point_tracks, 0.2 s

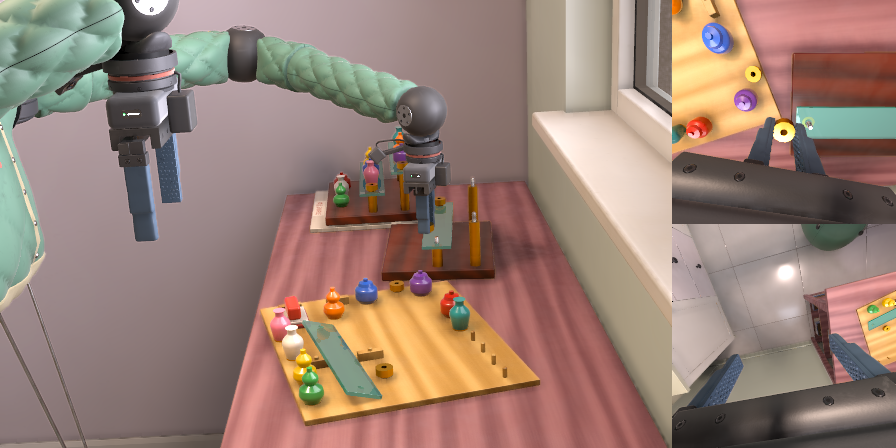R -174 -15 990, 7 95 31, 4 -32 95, 110. L 164 0 1829, 7 95 31, 34 -32 89, 24. Base. Camera 1463, -7 -95 -31
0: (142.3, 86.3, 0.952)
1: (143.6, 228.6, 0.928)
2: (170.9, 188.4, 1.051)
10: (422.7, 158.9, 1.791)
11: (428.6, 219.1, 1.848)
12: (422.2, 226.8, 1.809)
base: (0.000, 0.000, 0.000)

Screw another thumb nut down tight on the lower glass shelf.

0: (142.2, 86.5, 0.952)
1: (143.6, 228.9, 0.928)
2: (170.8, 188.6, 1.051)
10: (426.1, 153.3, 1.805)
11: (430.1, 213.7, 1.861)
12: (428.2, 220.2, 1.825)
